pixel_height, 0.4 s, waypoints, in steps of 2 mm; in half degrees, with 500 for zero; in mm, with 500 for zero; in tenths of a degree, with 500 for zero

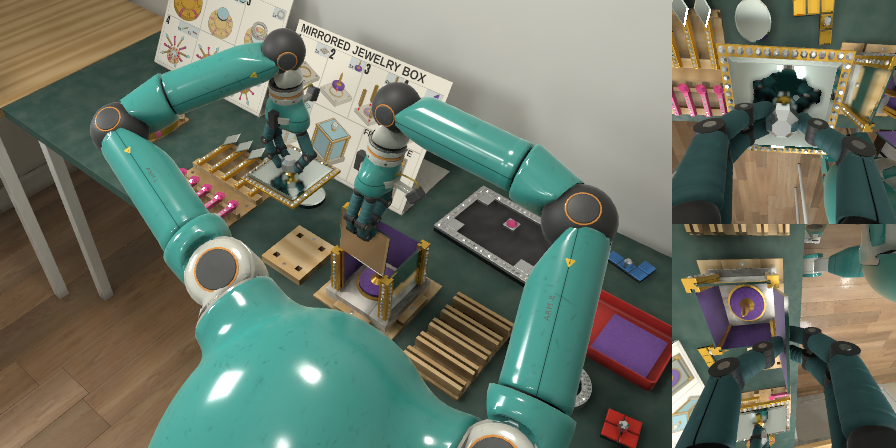R 47 793 798, -16 98 -6, -62 -15 -77, 0, tips 0 -7 144, 12 8 146, -12 8 146. L -89 804 984, 0 100 0, 76 0 -65, 22, tips 0 19 144, 12 -19 146, -12 -20 146. Base. Camera 1798, 0 70 71, 100 0 0

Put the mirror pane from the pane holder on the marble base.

R366230499t500527483i500478488m500476486 L290161497500500500485t500472486i500525489m500526488 B500500500
